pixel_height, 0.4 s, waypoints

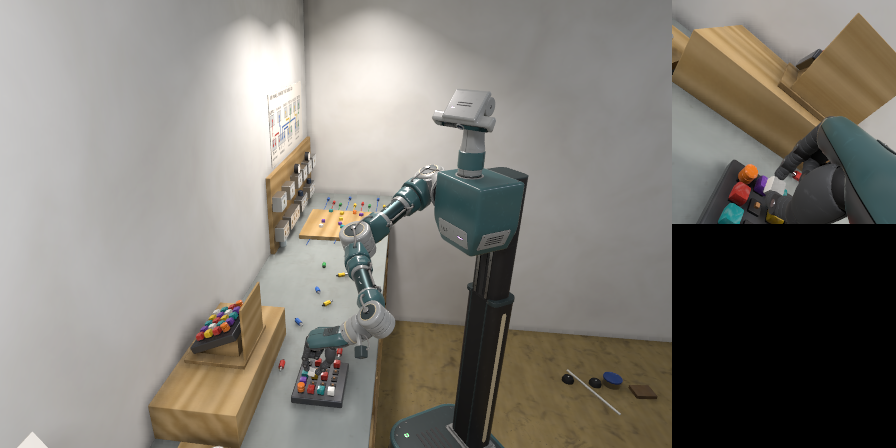R -64 784 922, -29 95 6, -94 -30 14, 6, tips 15 31 124, 16 59 126, 7 44 66, -10 42 59, -22 40 54. Base. Camera 866, 0 39 92, 100 0 0

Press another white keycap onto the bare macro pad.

R313376051500499501494t502507499i501493498m500500500r500500500l501500500 B500500500
